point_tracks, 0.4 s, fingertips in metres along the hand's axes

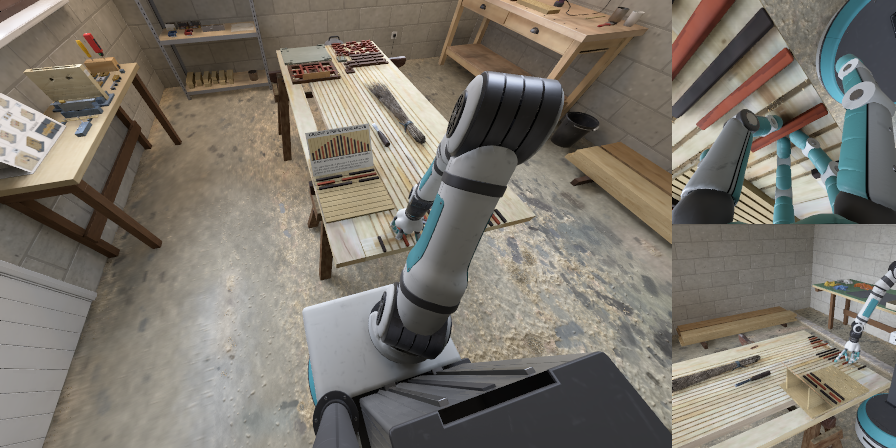R 269 37 908, 1 48 88, -97 22 -11, 16, tips 0 -17 146, 90 -29 144, 9 12 145, -9 12 145, -98 -31 141. Base. Head -15 56. Camera 1538, 0 -56 -83
0: (409.9, 217.2, 0.803)
1: (405.6, 231.1, 0.910)
2: (397.3, 233.1, 0.906)
3 thumb: (0.000, -0.017, 0.146)
4 index: (0.090, -0.029, 0.144)
5 middle: (0.009, 0.012, 0.145)
6 ring: (-0.009, 0.012, 0.145)
7 little: (-0.098, -0.031, 0.141)
base: (0.000, 0.000, 0.000)
head: (-0.260, 0.978)

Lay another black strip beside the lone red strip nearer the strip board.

0: (409.7, 217.0, 0.802)
1: (405.7, 231.0, 0.909)
2: (396.8, 233.1, 0.905)
3 thumb: (0.000, -0.018, 0.146)
4 index: (0.102, -0.033, 0.138)
5 middle: (0.010, 0.014, 0.145)
6 ring: (-0.010, 0.013, 0.146)
7 little: (-0.106, -0.034, 0.136)
head: (-0.257, 0.978)
